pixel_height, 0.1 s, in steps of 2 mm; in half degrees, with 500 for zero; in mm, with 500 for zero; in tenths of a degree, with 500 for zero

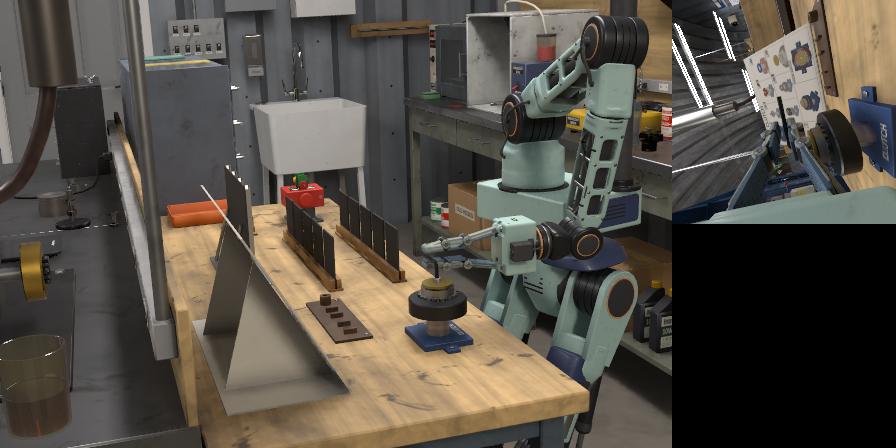R 153 439 1483, -97 1 -24, 1 100 0, 14. Base. Camera 1419, -1 24 97, 100 5 0

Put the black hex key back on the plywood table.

R434254490500500500486 B500500500
